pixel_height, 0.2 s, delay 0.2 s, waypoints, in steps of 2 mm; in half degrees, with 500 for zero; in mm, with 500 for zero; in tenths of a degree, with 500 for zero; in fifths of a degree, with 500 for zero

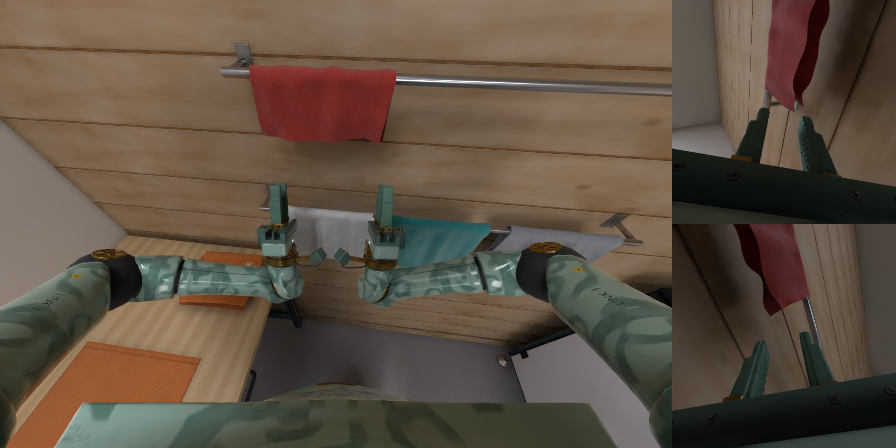R 97 289 338, 2 -83 55, -2 -55 -83, 35. L -114 291 346, 2 -84 54, 3 54 84, 32. Base. Head 0 49. Camera 1533, 0 75 66, 100 0 0

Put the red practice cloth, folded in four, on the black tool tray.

R376161646508508498500 L271160641508507500500 B500500500 E500500
